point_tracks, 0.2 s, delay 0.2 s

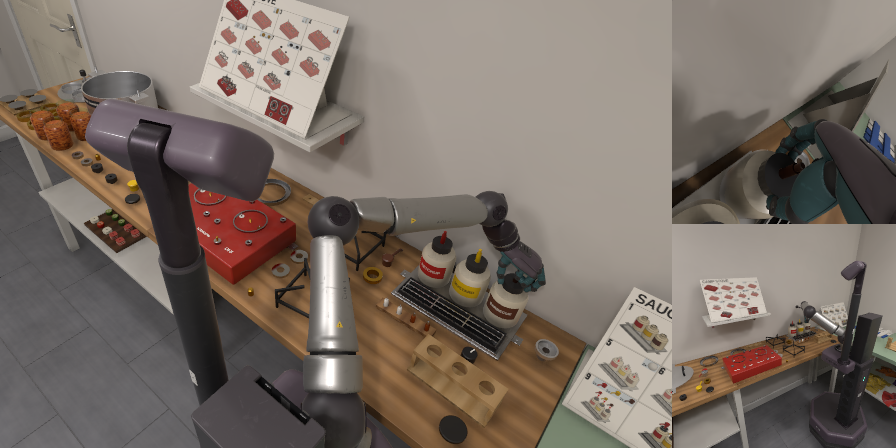R 432 140 1112, -4 76 65, 96 22 -19, 44, tips 12 16 124, 25 75 125, 7 76 125, -10 43 56, -22 42 51. Base. Camera 942, 5 -76 -65
0: (529.8, 244.9, 1.034)
1: (500.3, 277.7, 1.118)
2: (527.7, 284.3, 1.106)
3: (0.012, 0.016, 0.124)
4: (0.025, 0.075, 0.125)
5: (0.007, 0.076, 0.125)
6: (-0.010, 0.043, 0.056)
7: (-0.022, 0.042, 0.051)
base: (0.000, 0.000, 0.000)

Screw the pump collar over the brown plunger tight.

0: (529.9, 244.7, 1.034)
1: (499.6, 277.3, 1.119)
2: (528.5, 284.4, 1.105)
3: (0.012, 0.013, 0.124)
4: (0.025, 0.079, 0.126)
5: (0.006, 0.079, 0.125)
6: (-0.011, 0.043, 0.056)
7: (-0.021, 0.041, 0.052)
